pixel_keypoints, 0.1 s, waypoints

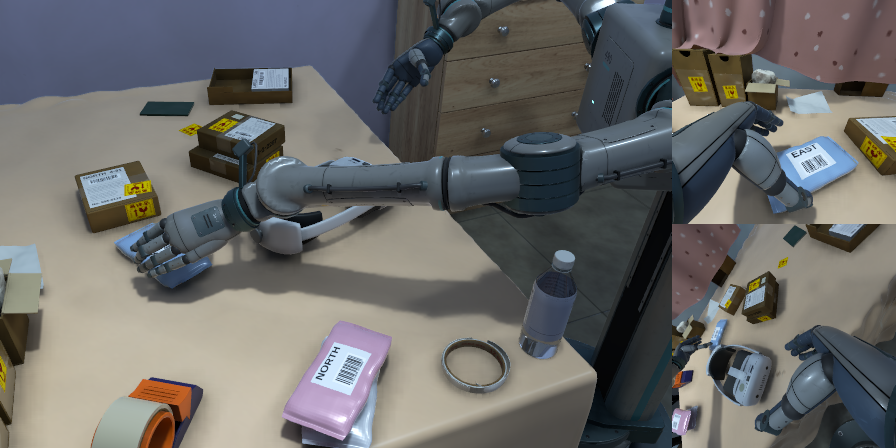R 129 -267 1166, -21 82 -54, -74 22 63, 93, tips 15 -10 122, 21 103 119, 4 105 123, -13 105 119, -28 101 98. L -256 26 904, -50 32 80, 77 -26 59, 93, tips 14 10 122, 21 -103 119, 4 -105 123, -12 -106 119, -28 -102 98. Camera 622, 0 -81 -59

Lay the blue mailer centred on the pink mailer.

R571243500 L357510544366531538301561540t500500500i500500500m501500500l500500500
